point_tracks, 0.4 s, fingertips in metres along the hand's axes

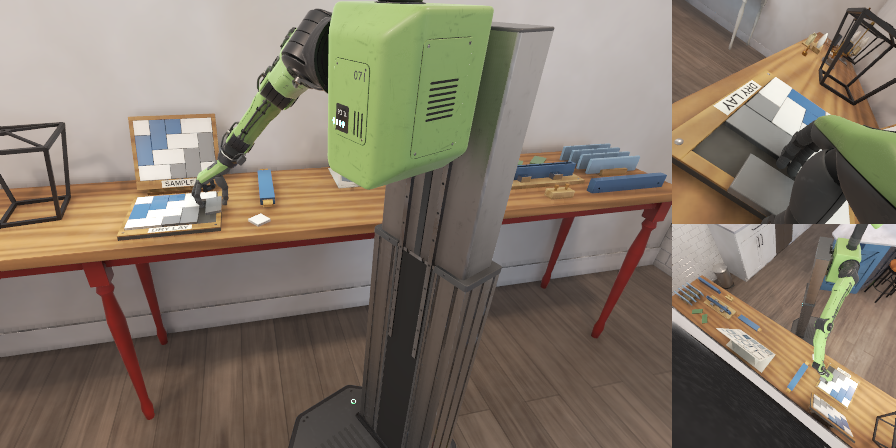R -399 -70 1279, -3 88 47, -97 9 -23, 53, tips 14 10 124, 24 78 125, 6 78 126, -10 43 56. Base. Camera 628, 2 -86 -51
0: (207.0, 166.0, 1.223)
1: (223.2, 200.5, 1.287)
2: (199.7, 202.2, 1.270)
3 thumb: (0.014, 0.010, 0.124)
4 index: (0.024, 0.078, 0.125)
5 middle: (0.006, 0.078, 0.126)
6 ring: (-0.010, 0.043, 0.056)
base: (0.000, 0.000, 0.000)

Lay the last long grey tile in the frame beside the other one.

0: (208.4, 164.7, 1.228)
1: (221.3, 200.9, 1.286)
2: (196.2, 200.5, 1.265)
3 thumb: (0.015, 0.011, 0.124)
4 index: (0.024, 0.082, 0.125)
5 middle: (0.006, 0.083, 0.126)
6 ring: (-0.010, 0.041, 0.064)
